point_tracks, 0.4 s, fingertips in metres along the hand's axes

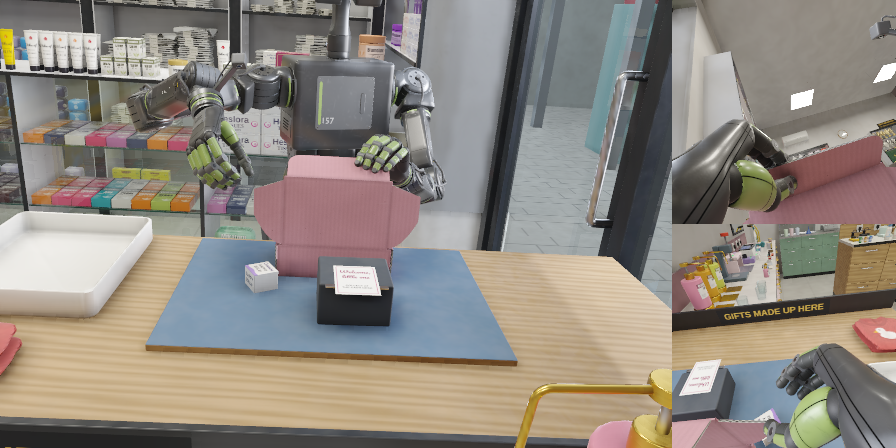R -169 -91 1023, 58 81 7, -33 31 -89, 36, tips 15 21 124, 21 72 125, 4 72 125, -12 73 122, -27 75 109. L 49 -104 1068, -50 43 -75, -7 84 53, 0, tips 16 -43 124, 21 -57 126, 4 -55 125, -13 -52 123, -28 -53 110. Base. Camera 1357, 6 -93 -35
0: (199.0, 115.9, 1.014)
1: (246.8, 168.2, 1.048)
2: (231.5, 175.6, 0.997)
3 thumb: (0.015, 0.021, 0.124)
4 index: (0.021, 0.072, 0.125)
5 middle: (0.004, 0.072, 0.125)
6 ring: (-0.012, 0.073, 0.122)
7 little: (-0.027, 0.075, 0.109)
10: (389.1, 145.0, 1.158)
11: (360.8, 171.4, 1.074)
12: (361.7, 161.7, 1.063)
13 thumb: (0.016, -0.043, 0.124)
14 index: (0.021, -0.057, 0.126)
15 middle: (0.004, -0.055, 0.125)
16 ring: (-0.013, -0.052, 0.123)
17 little: (-0.028, -0.053, 0.110)
base: (0.000, 0.000, 0.000)

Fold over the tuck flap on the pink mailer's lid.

0: (198.9, 116.2, 1.014)
1: (246.8, 168.6, 1.047)
2: (231.5, 176.0, 0.997)
10: (387.7, 170.7, 1.172)
11: (361.2, 191.2, 1.077)
12: (362.2, 181.1, 1.069)
13 thumb: (0.014, -0.050, 0.121)
14 index: (0.021, -0.048, 0.123)
15 middle: (0.004, -0.051, 0.124)
16 ring: (-0.012, -0.047, 0.121)
17 little: (-0.028, -0.051, 0.109)
